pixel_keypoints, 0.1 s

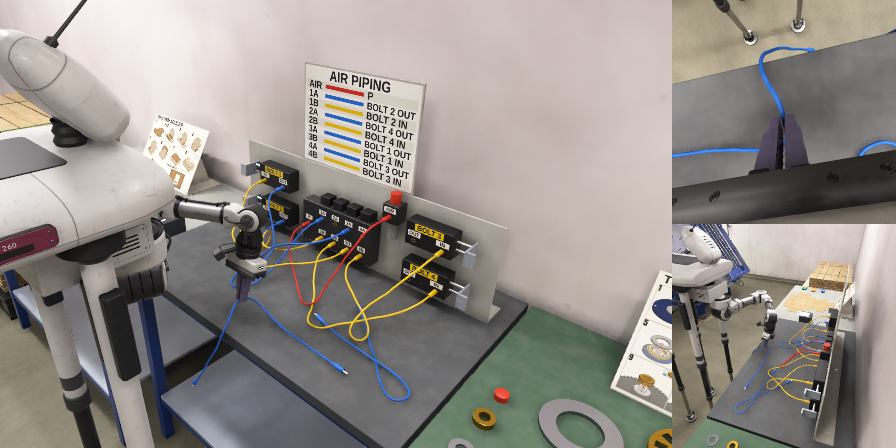R -256 196 1326, -18 94 29, -76 -32 56, 5. Base. Camera 1705, 4 -89 -46

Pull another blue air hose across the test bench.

R407559518404619520401616516 B500500500
